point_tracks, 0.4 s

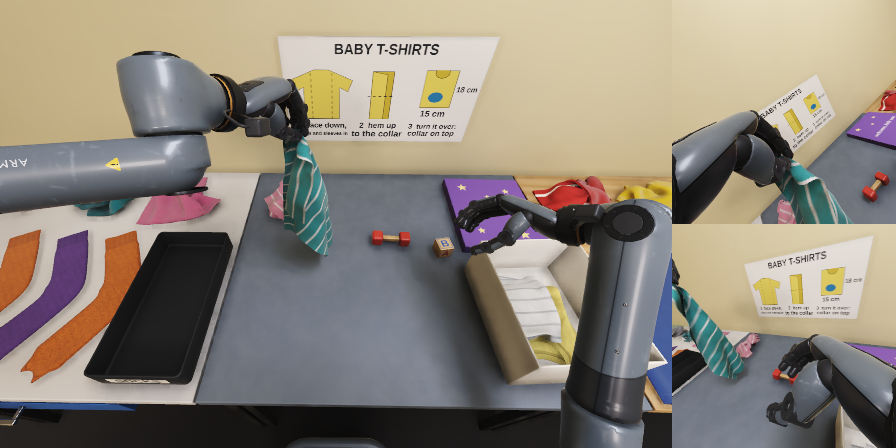R 256 19 547, -70 52 49, -9 -75 66, 50, tips 16 14 123, 27 80 124, 6 80 125, -16 80 121. L -65 -151 485, 30 36 88, -32 91 -26, 0, tips 16 -46 120, 24 -57 124, 6 -58 124, -13 -52 121. Base. Head 0 49. Camera 665, 0 -66 -75
0: (536.3, 197.7, 0.488)
1: (477.7, 248.0, 0.524)
2: (463.1, 219.6, 0.570)
3: (0.016, 0.014, 0.123)
4: (0.027, 0.080, 0.124)
5: (0.006, 0.080, 0.125)
6: (-0.016, 0.080, 0.121)
10: (257.4, 75.2, 0.379)
11: (293.8, 138.2, 0.482)
12: (298.1, 128.3, 0.487)
13: (0.016, -0.046, 0.120)
14: (0.024, -0.057, 0.124)
15: (0.006, -0.058, 0.124)
16: (-0.013, -0.052, 0.121)
base: (0.000, 0.000, 0.000)
head: (0.002, 0.850)

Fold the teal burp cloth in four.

0: (551.4, 177.2, 0.454)
1: (487.7, 232.6, 0.490)
2: (471.3, 203.7, 0.536)
4: (0.026, 0.079, 0.124)
5: (0.006, 0.079, 0.125)
6: (-0.015, 0.080, 0.121)
10: (249.5, 35.6, 0.343)
11: (290.6, 112.6, 0.447)
12: (295.2, 102.3, 0.452)
13: (0.021, -0.069, 0.108)
14: (0.022, -0.039, 0.116)
15: (0.006, -0.049, 0.120)
head: (0.000, 0.850)
